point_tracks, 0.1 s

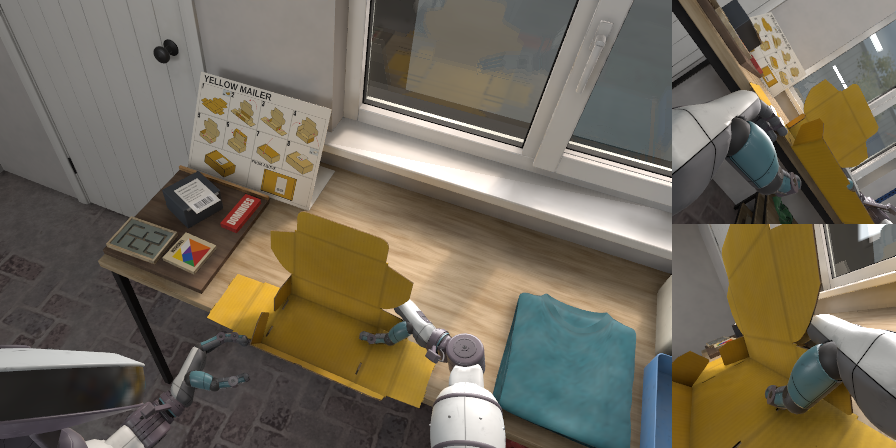R 75 240 1281, -85 27 46, -9 -92 38, 45, tips 31 27 152, 29 95 155, 6 91 155. L -225 317 1241, 99 -15 4, 15 80 -58, 70, tips 21 -12 153, 30 -102 155, 5 -104 154. Base. Camera 1895, 3 -67 -75
0: (411.1, 312.3, 1.226)
1: (367.4, 335.2, 1.269)
2: (364.5, 308.5, 1.293)
3: (0.031, 0.027, 0.152)
4: (0.029, 0.095, 0.155)
5: (0.006, 0.091, 0.155)
10: (188.4, 365.9, 1.235)
11: (240.3, 376.4, 1.214)
12: (238.7, 339.8, 1.267)
13: (0.021, -0.012, 0.153)
14: (0.030, -0.102, 0.155)
15: (0.005, -0.104, 0.154)
base: (0.000, 0.000, 0.000)

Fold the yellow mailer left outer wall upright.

0: (410.3, 313.7, 1.228)
1: (367.0, 337.5, 1.271)
2: (363.9, 308.9, 1.297)
3: (0.021, 0.022, 0.153)
4: (0.030, 0.094, 0.154)
10: (189.4, 363.5, 1.239)
11: (241.2, 374.3, 1.219)
12: (239.5, 337.3, 1.272)
14: (0.030, -0.105, 0.155)
